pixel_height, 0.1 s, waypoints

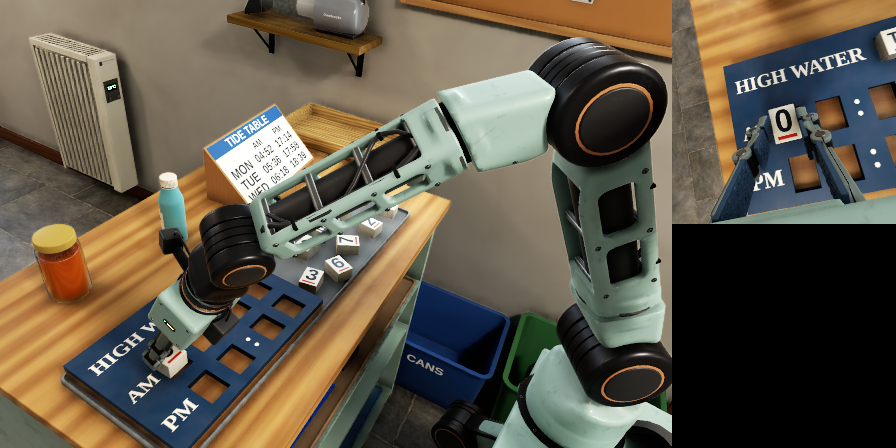R -188 557 447, -41 88 24, 51 1 86, 34. Base. Camera 638, 5 58 81, 100 -9 0

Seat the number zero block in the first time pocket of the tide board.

R171344078500500500495 B500500500
